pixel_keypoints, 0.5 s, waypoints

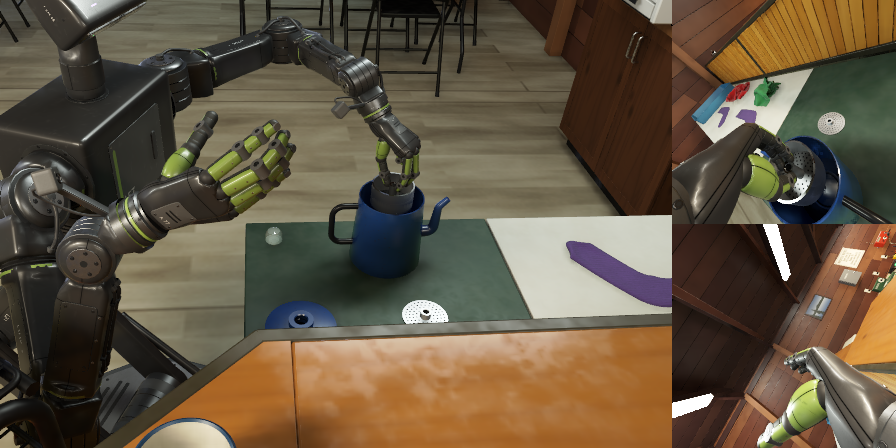R -107 -108 699, 54 -79 30, 71 23 -67, 96, tips 15 -12 123, 21 106 124, 4 106 125, -13 107 122, -28 104 102. L 119 -85 1286, -3 83 56, -86 -31 41, 10, tips 16 -33 124, 24 -59 126, 6 -56 125, -10 -42 61, -22 -40 55. Base. Camera 909, 6 -79 -61

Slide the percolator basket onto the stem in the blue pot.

R337479500 L558392526549466523557470526t501496499i499504499m501500500l500500500 B500500500
